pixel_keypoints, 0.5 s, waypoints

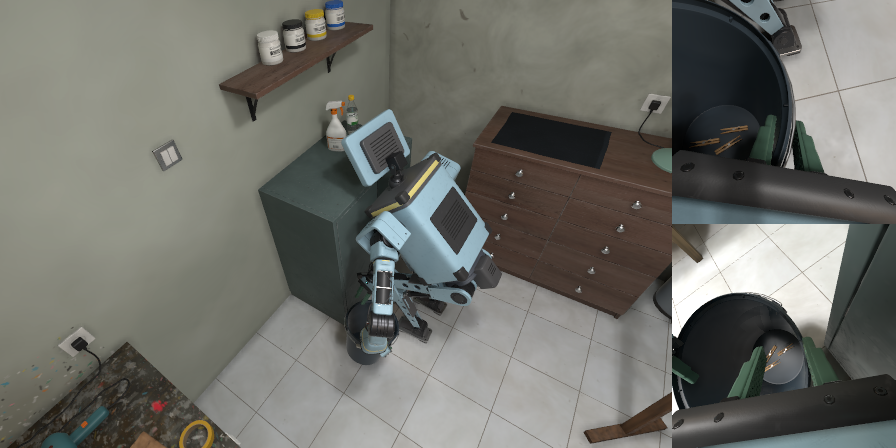R 129 399 1870, -45 86 26, -53 -49 69, 46. L 261 615 1777, 49 35 80, 50 63 -59, 21. Camera 1949, -9 -71 -70

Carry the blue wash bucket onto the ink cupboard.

R532587513526621509519611510 L543668515554676514552671507
